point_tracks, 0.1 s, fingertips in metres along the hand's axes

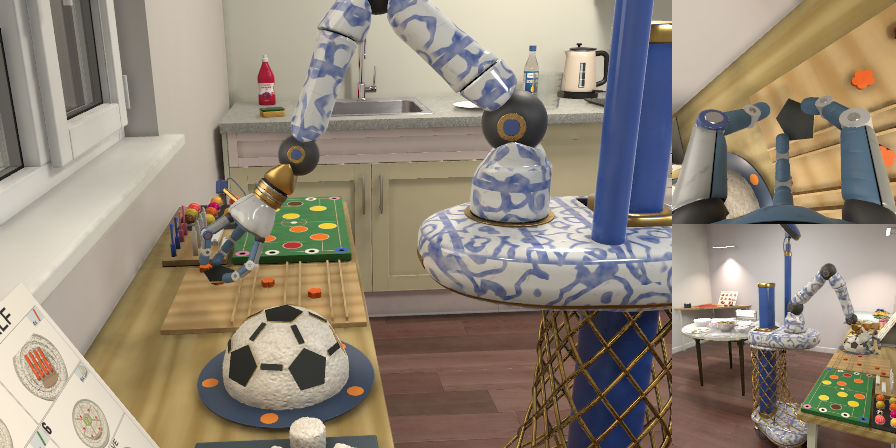R -218 75 1221, -60 79 11, 65 42 63, 45, tips 0 -27 145, 29 14 146, -29 14 146. Base. Camera 536, -2 -95 -31
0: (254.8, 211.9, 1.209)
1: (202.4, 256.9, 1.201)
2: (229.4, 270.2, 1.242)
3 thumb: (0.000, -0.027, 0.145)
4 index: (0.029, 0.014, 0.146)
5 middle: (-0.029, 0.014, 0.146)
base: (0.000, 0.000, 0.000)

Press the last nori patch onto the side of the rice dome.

0: (267.6, 206.6, 1.182)
1: (220.6, 257.8, 1.175)
2: (238.2, 263.1, 1.217)
3 thumb: (0.000, -0.026, 0.145)
4 index: (0.021, 0.012, 0.144)
5 middle: (-0.020, 0.012, 0.144)
